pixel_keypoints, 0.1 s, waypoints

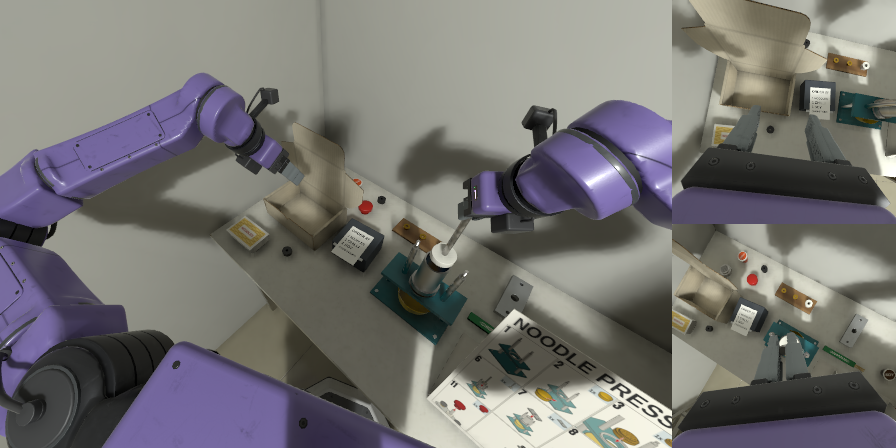R 223 -22 414, 2 14 99, 100 3 -3, 12. L -112 -120 563, 34 24 91, 74 53 -42, 64. Base. Camera 693, 0 -62 -79

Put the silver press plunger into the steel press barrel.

R679457518624484512636484513 L415376501 B501500500
